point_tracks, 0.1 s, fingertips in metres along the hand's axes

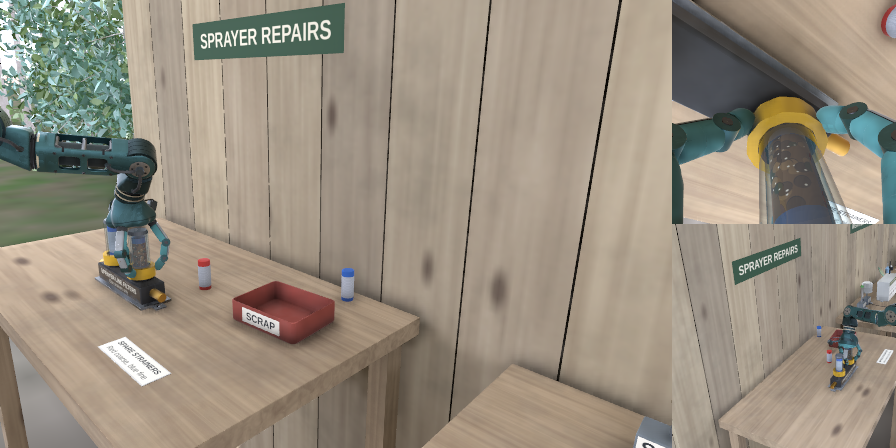R -427 93 1041, 9 98 19, 79 4 -61, 51, tips 0 -33 151, 31 18 152, -29 17 151. Base. Camera 452, 2 -96 -27
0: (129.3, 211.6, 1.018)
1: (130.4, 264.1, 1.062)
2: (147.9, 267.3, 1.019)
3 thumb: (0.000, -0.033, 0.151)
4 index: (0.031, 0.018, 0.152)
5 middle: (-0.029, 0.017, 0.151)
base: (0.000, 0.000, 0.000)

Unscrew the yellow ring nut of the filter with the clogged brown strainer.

0: (127.8, 211.7, 1.013)
1: (128.6, 265.6, 1.048)
2: (151.6, 264.3, 1.037)
3 thumb: (0.000, -0.009, 0.141)
4 index: (-0.001, -0.001, 0.135)
5 middle: (0.001, -0.001, 0.135)
